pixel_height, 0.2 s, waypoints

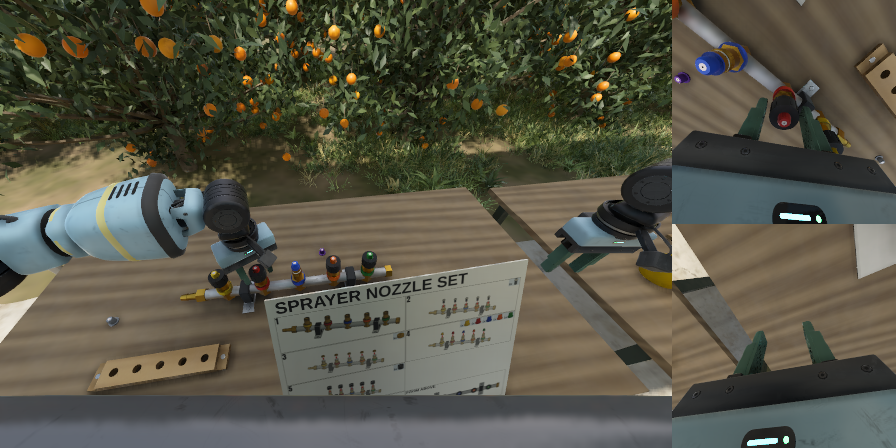R 479 401 265, 0 100 0, -100 0 1, 51. L -184 458 283, 0 100 0, -81 0 -59, 45. Base. Camera 568, 0 72 69, 100 0 0

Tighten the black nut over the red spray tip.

R562264167 L257272109500500500479 B500500500
